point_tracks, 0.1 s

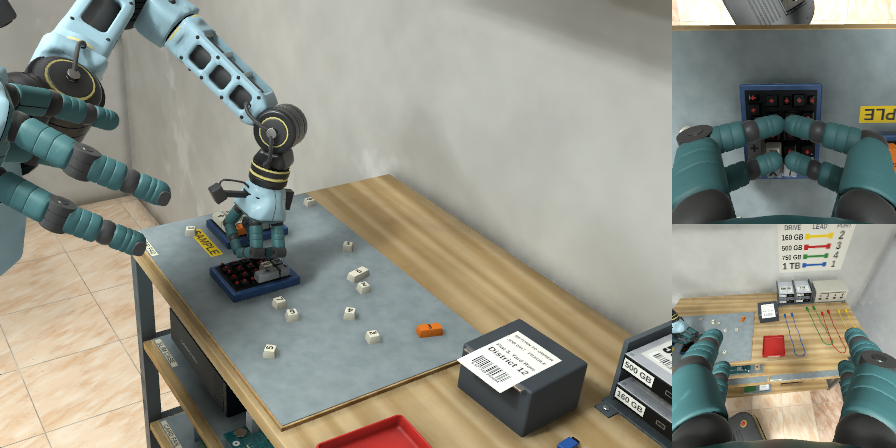R -155 -35 556, 76 26 60, 46 45 -77, 112, tips 19 -66 131, 19 66 131, -19 66 131, -19 -66 131. L -140 57 1259, -27 90 34, -51 -43 74, 0, tips 19 7 109, 19 -7 109, -19 -9 108, -19 9 108. Base. Camera 705, 5 -88 -48
0: (-71.8, 114.1, 0.483)
1: (90.6, 138.2, 0.606)
2: (136.8, 214.9, 0.505)
3: (0.019, -0.066, 0.131)
4: (0.019, 0.066, 0.131)
5: (-0.019, 0.066, 0.131)
6: (-0.019, -0.066, 0.131)
10: (264.0, 189.5, 1.218)
11: (243.4, 256.3, 1.267)
12: (248.8, 262.3, 1.252)
13: (0.019, 0.007, 0.109)
14: (0.019, -0.007, 0.109)
15: (-0.019, -0.009, 0.108)
16: (-0.019, 0.009, 0.108)
base: (0.000, 0.000, 0.000)

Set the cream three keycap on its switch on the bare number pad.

0: (-74.3, 114.7, 0.483)
1: (88.9, 138.6, 0.605)
2: (134.7, 215.5, 0.504)
10: (238.9, 175.5, 1.251)
11: (219.2, 237.2, 1.312)
12: (225.3, 248.2, 1.282)
13: (0.019, 0.017, 0.110)
14: (0.019, -0.017, 0.110)
15: (-0.019, -0.018, 0.109)
16: (-0.019, 0.018, 0.109)
